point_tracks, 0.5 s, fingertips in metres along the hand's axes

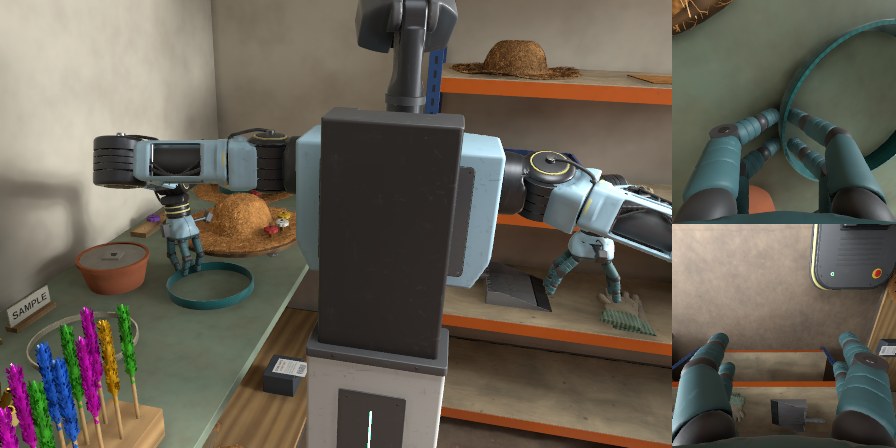R 526 139 1138, -3 93 37, -98 -10 19, 112, tips 19 -66 131, 19 66 131, -19 66 131, -19 -66 131. L -369 109 1327, 11 97 24, 70 9 -71, 6, tips 18 10 131, 19 -12 131, -19 -12 131, -19 12 131. Base. Camera 1386, 3 -93 -37
0: (592.0, 236.6, 1.093)
1: (613.6, 291.9, 1.125)
2: (548.2, 284.3, 1.150)
3 thumb: (0.019, -0.066, 0.131)
4 index: (0.019, 0.066, 0.131)
5 middle: (-0.019, 0.066, 0.131)
6 ring: (-0.019, -0.066, 0.131)
10: (178.7, 220.4, 1.299)
11: (190.0, 267.6, 1.318)
12: (184.8, 266.0, 1.336)
13 thumb: (0.018, 0.010, 0.131)
14 index: (0.019, -0.012, 0.131)
15 middle: (-0.019, -0.012, 0.131)
16 ring: (-0.019, 0.012, 0.131)
base: (0.000, 0.000, 0.000)

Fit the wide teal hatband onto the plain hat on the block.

0: (592.0, 236.6, 1.093)
1: (613.5, 291.9, 1.125)
2: (548.2, 284.3, 1.150)
10: (178.7, 216.4, 1.295)
11: (189.4, 263.6, 1.317)
12: (185.4, 262.4, 1.331)
13 thumb: (0.018, 0.002, 0.129)
14 index: (0.019, -0.006, 0.129)
15 middle: (-0.019, -0.004, 0.129)
16 ring: (-0.019, 0.004, 0.129)
